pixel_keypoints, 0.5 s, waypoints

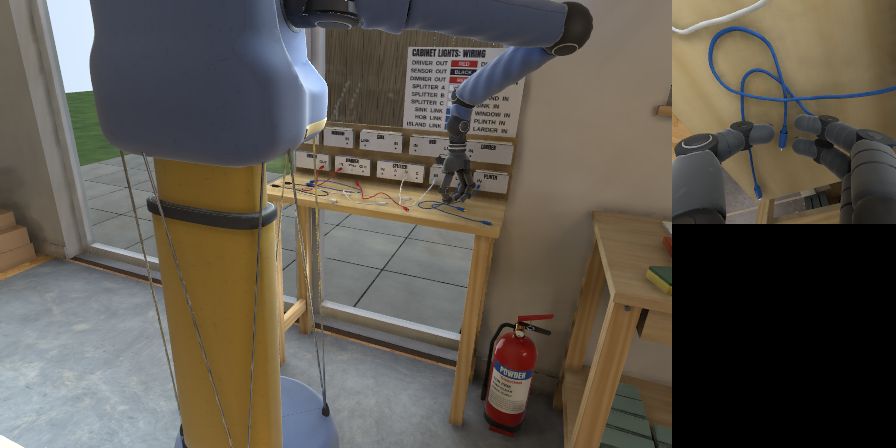R 423 -79 1573, 4 96 28, 79 -20 58, 21, tips 0 -22 159, 15 21 160, -15 21 160. Camera 1377, 1 -93 -37

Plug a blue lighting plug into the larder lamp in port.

R619417501614469501621466500t500500500i500500500m500501500
